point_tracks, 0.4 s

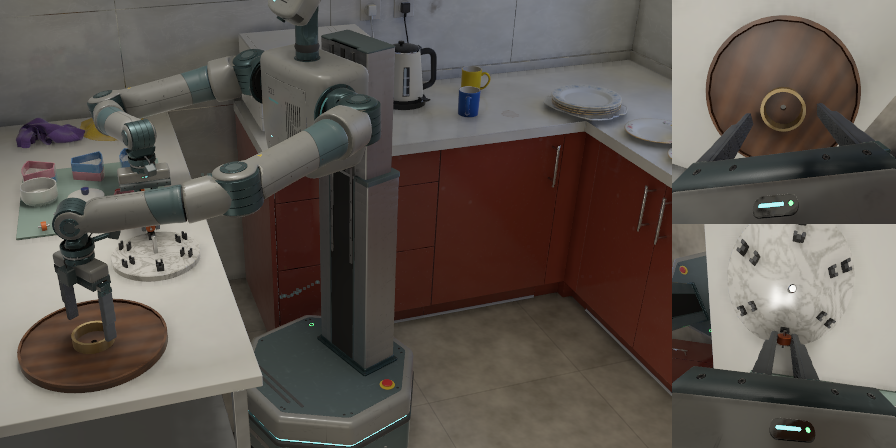R -497 2 2193, 0 88 48, -95 15 -27, 25. L -534 217 1788, 0 88 48, 79 29 -54, 120. Base. Camera 1104, 0 -88 -48
0: (144.2, 183.2, 2.136)
1: (157.6, 222.4, 2.199)
2: (140.7, 224.9, 2.187)
10: (81.7, 275.7, 1.730)
11: (110.7, 334.0, 1.750)
12: (70.1, 311.2, 1.825)
base: (0.000, 0.000, 0.000)

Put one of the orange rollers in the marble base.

0: (144.6, 187.1, 2.141)
1: (156.2, 226.3, 2.203)
2: (143.1, 228.4, 2.193)
10: (81.7, 275.7, 1.731)
11: (110.7, 334.0, 1.750)
12: (70.1, 311.2, 1.825)
